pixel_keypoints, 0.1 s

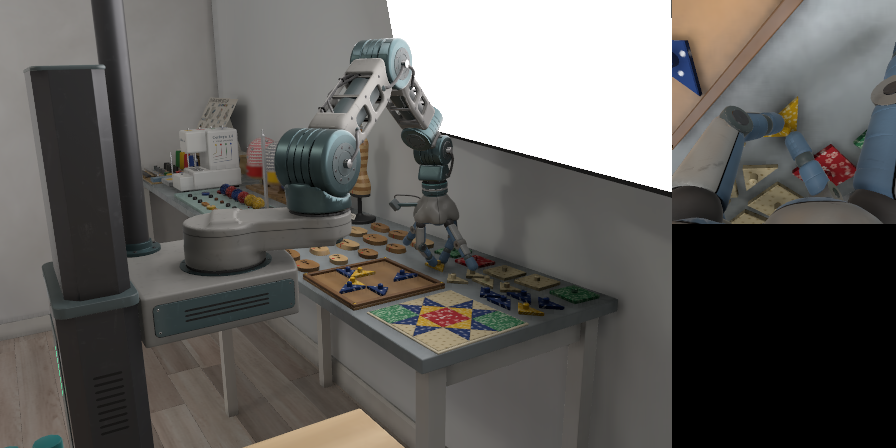R 244 82 1437, 9 96 27, 86 -21 46, 10, tips 0 -13 158, 123 0 139, 0 15 158, -123 0 139. Base. Camera 465, -3 -97 -24

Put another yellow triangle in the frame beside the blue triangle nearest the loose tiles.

R597467496595542497603538495t500502500i500500500m500497500r500500500 B500500500
